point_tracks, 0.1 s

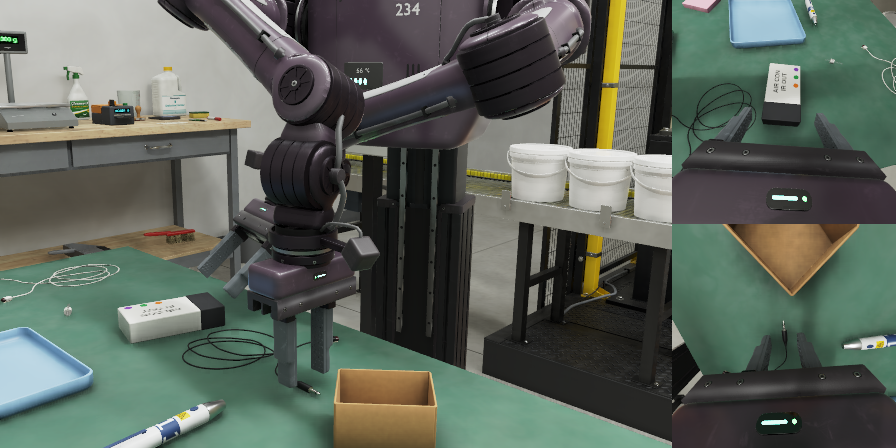R -34 151 700, 0 97 23, -70 16 -70, 37. L -158 72 902, -66 71 -23, -51 -20 84, 91. Base. Camera 332, 1 -97 -23
0: (302.3, 257.0, 0.673)
1: (322.3, 357.6, 0.720)
2: (283.1, 374.3, 0.681)
10: (279.4, 213.3, 0.930)
11: (205.6, 265.5, 0.948)
12: (235.2, 287.2, 0.856)
base: (0.000, 0.000, 0.000)

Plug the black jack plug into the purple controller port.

0: (301.1, 268.6, 0.676)
1: (317.1, 370.2, 0.719)
2: (286.2, 383.6, 0.687)
10: (279.3, 213.4, 0.930)
11: (205.6, 265.5, 0.948)
12: (235.2, 287.3, 0.855)
